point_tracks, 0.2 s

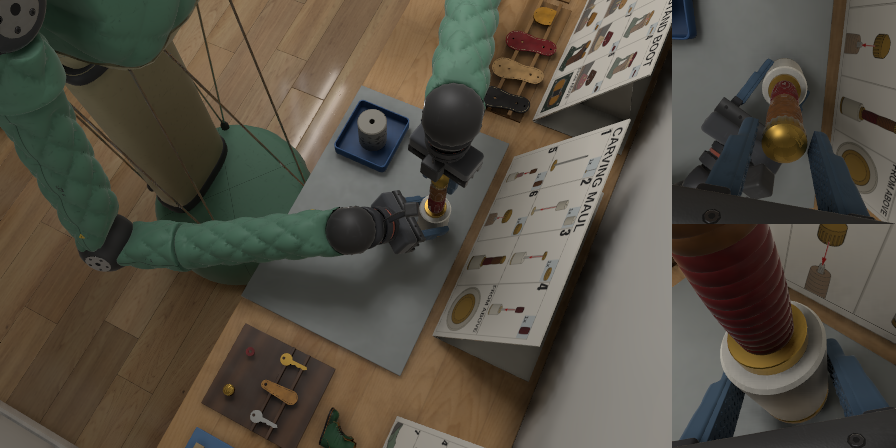R 191 -16 1236, 79 -13 60, 40 84 -35, 59. L 178 -78 1076, 7 36 93, 77 57 -28, 40. Camera 1213, -8 -36 -93
0: (387.0, 222.9, 1.165)
1: (423.3, 198.2, 1.250)
2: (441.7, 232.0, 1.222)
10: (445.8, 144.0, 0.965)
11: (453.9, 187.5, 1.068)
12: (425.2, 167.9, 1.085)

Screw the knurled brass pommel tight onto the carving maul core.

0: (387.0, 222.8, 1.164)
1: (424.5, 200.2, 1.248)
2: (440.6, 229.6, 1.224)
10: (445.6, 144.3, 0.964)
11: (453.8, 187.4, 1.068)
12: (425.1, 167.8, 1.085)
